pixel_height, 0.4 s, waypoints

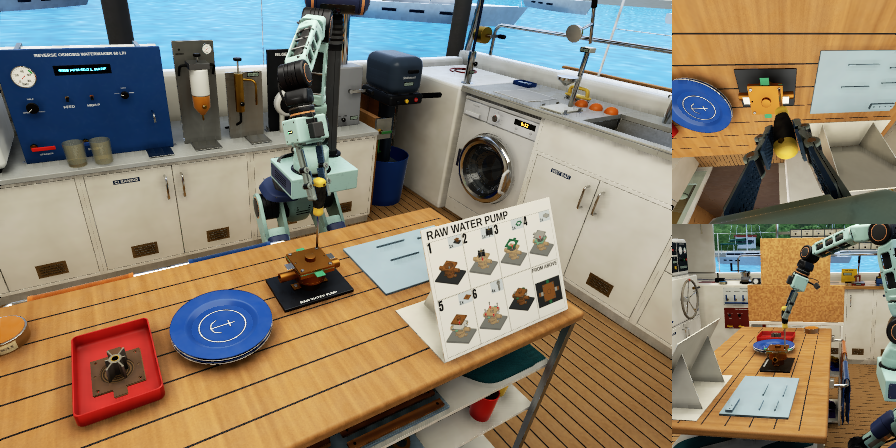R -22 479 996, 24 92 -31, 74 4 67, 32. Base. Camera 745, 2 50 87, 100 -5 0

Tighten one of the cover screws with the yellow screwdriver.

R317189264502514499468 B500500500
